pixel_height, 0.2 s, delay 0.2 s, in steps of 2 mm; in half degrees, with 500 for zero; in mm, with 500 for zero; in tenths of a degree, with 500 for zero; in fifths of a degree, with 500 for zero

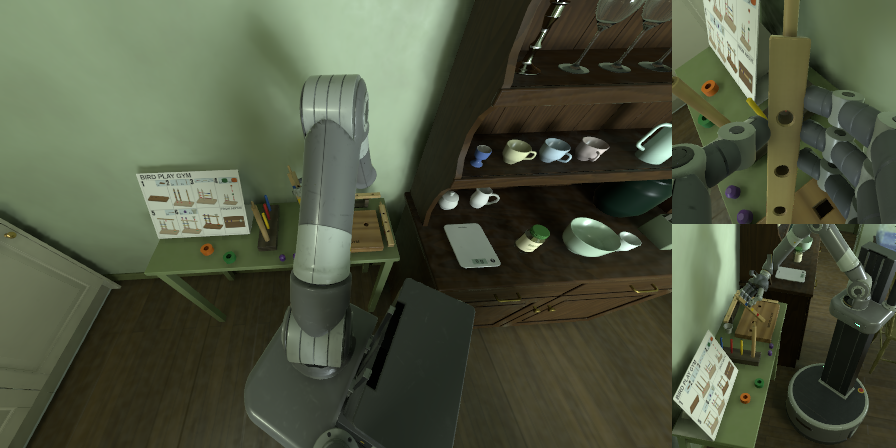R -140 654 683, -80 53 27, 49 33 80, 22, tips 0 -23 175, 30 22 178, 0 22 178, -30 22 178. Base. Head -62 52. Camera 1693, 0 79 61, 100 0 0

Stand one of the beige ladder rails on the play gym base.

R305191516521480522485t500524489i500487495m500486495r500486495 B500500500 E500500
